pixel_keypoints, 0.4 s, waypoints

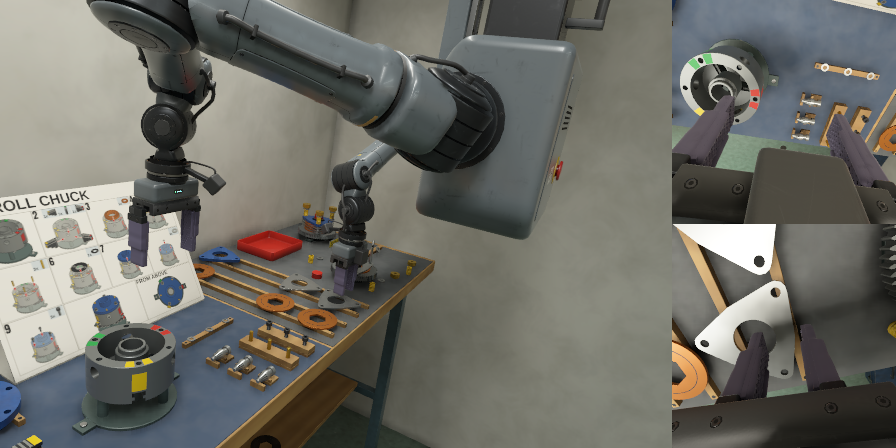R 20 161 1198, -14 95 28, 55 -16 82, 34. L -289 44 793, -14 95 28, 48 -18 86, 94. Base. Camera 1376, 14 -95 -28

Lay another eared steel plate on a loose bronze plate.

R513537503502605508509599497 L332434499
